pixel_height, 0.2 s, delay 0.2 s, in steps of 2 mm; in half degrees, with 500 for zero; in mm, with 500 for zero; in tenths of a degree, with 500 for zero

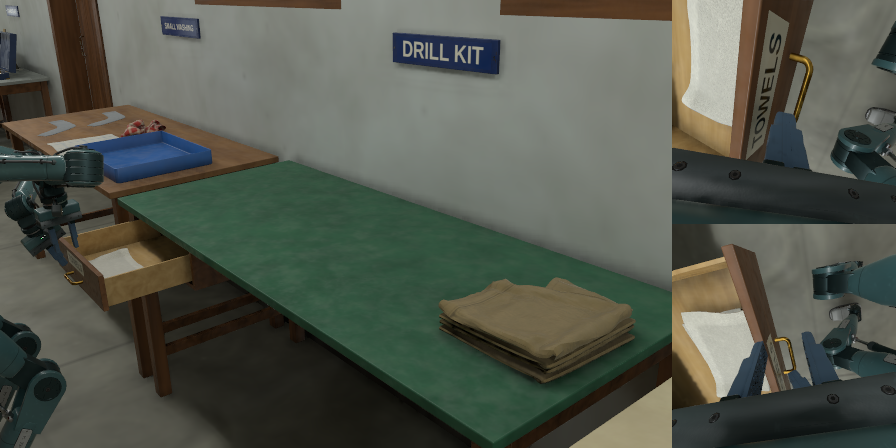R -782 696 1764, 5 100 3, -79 6 -61, 40. L -847 786 1865, 33 91 25, -73 41 -55, 0. Base. Camera 1519, -1 35 94, 100 4 0

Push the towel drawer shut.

R065245412 L074257366506500494500 B500500500
